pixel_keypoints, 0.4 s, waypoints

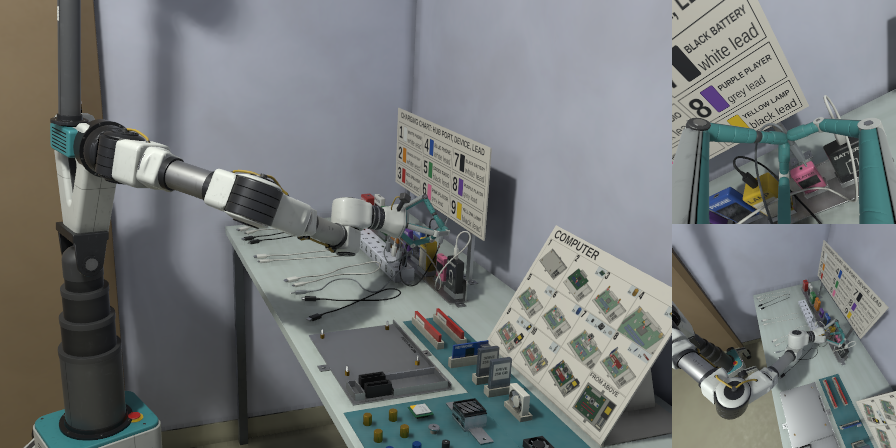R 298 13 2021, 93 13 35, -4 97 -25, 1, tips 0 -1 167, 9 5 168, -7 4 166. Base. Camera 796, 1 -95 -31

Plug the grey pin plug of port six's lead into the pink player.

R577503511618507511618515512t500503499i496498498m501499500 B500500500
